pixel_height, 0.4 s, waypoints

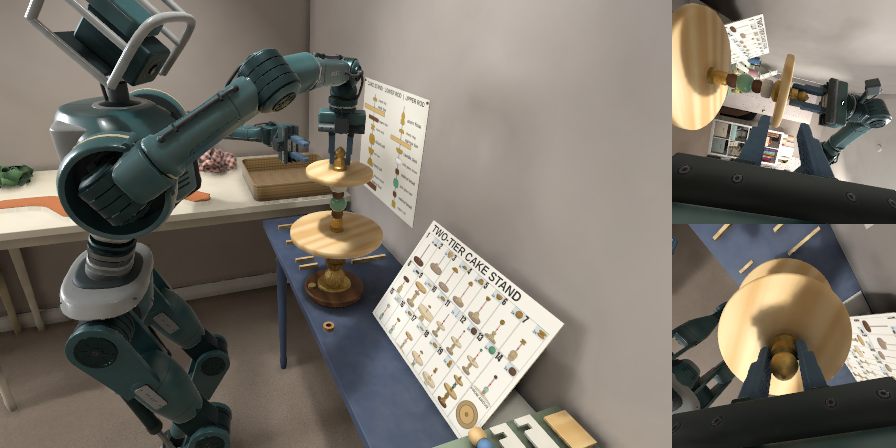R 23 334 1022, -1 100 1, 100 1 -5, 29. L -76 365 1174, 56 -1 -83, 0 -100 1, 34. Base. Camera 735, 2 45 89, 100 -4 0

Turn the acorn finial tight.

R340158401500450500511 L303151370 B500500500
